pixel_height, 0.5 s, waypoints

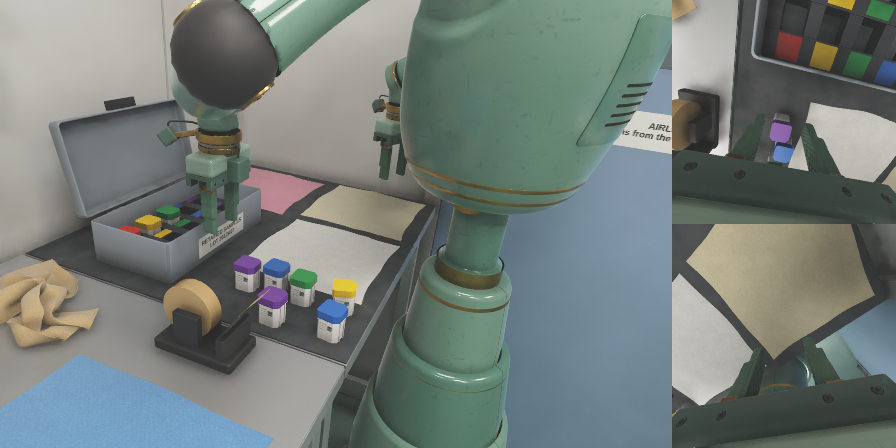R 158 325 1006, 0 100 0, 72 0 69, 49. L -163 335 703, 0 100 1, 37 -1 93, 47. Base. Camera 455, 4 42 91, 100 -9 0

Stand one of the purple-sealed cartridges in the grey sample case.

R392171130500500500500 L247246080500500500500 B500500500
